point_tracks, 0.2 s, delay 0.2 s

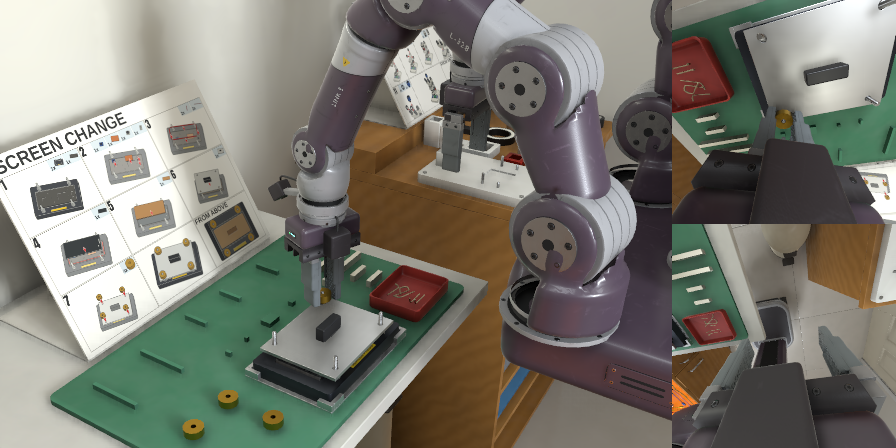R 212 -117 1306, -1 88 47, 54 -39 75, 94. L -19 97 1139, -1 89 47, -83 25 -50, 24. Base. Camera 682, 1 -88 -47
0: (470.2, 81.0, 1.250)
1: (449.0, 163.5, 1.264)
2: (478.2, 140.9, 1.349)
10: (321.7, 216.1, 1.083)
11: (308.4, 295.4, 1.128)
12: (334.4, 286.2, 1.150)
base: (0.000, 0.000, 0.000)

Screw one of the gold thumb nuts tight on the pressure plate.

0: (470.3, 81.0, 1.251)
1: (449.1, 163.5, 1.264)
2: (478.3, 140.9, 1.349)
10: (321.8, 215.9, 1.083)
11: (308.5, 289.2, 1.142)
12: (335.0, 291.8, 1.136)
